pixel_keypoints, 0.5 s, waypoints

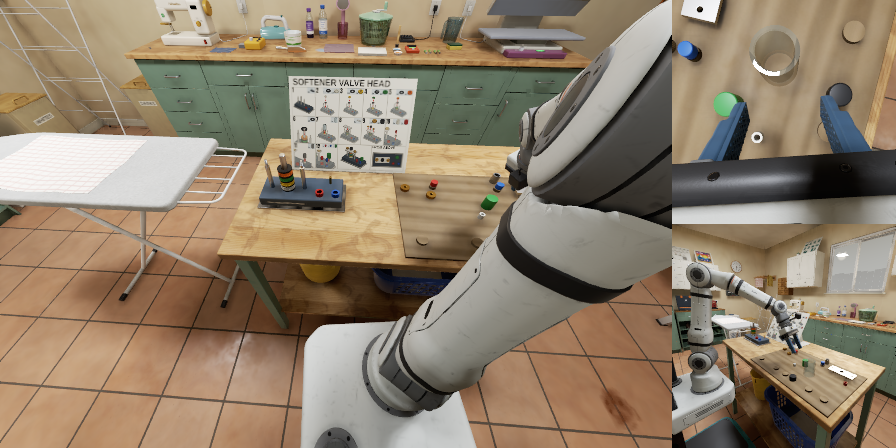R 481 -72 563, 48 45 75, 26 75 -61, 63. Base. Camera 527, 0 -63 -77

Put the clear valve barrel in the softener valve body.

R702410503681441501706474500
